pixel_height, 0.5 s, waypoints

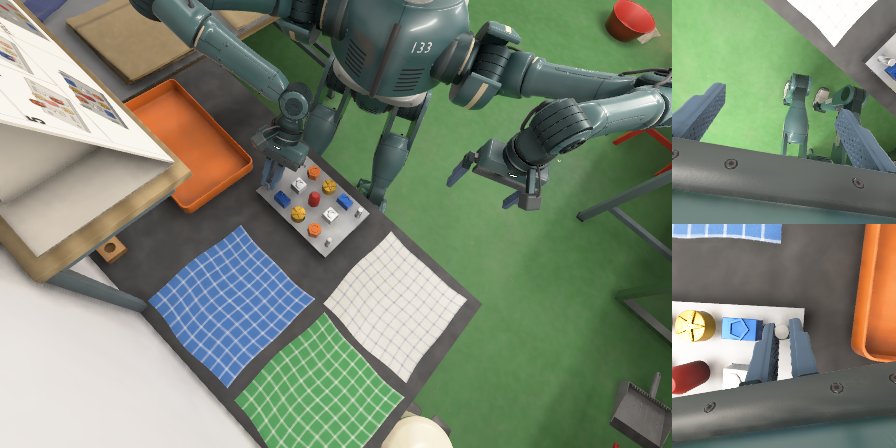R -38 747 386, -24 86 -45, -89 0 47, 13. L 379 563 304, 0 100 0, -94 0 33, 110. Base. Camera 800, 15 92 36, 99 -16 0

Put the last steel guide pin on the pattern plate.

R269181054500500500527 L479190237 B500500500
